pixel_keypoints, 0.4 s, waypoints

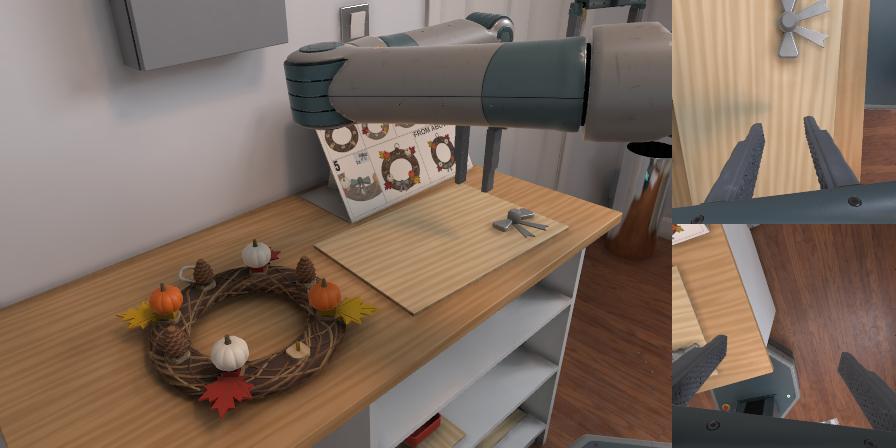R 567 -347 1179, 5 87 48, 96 -17 20, 128. L 257 -81 1017, 4 88 48, 70 31 -64, 46. Base. Camera 576, -5 -87 -49

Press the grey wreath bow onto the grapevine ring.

R769172500729266500788255500 L683333559690428556662414557 B500500500
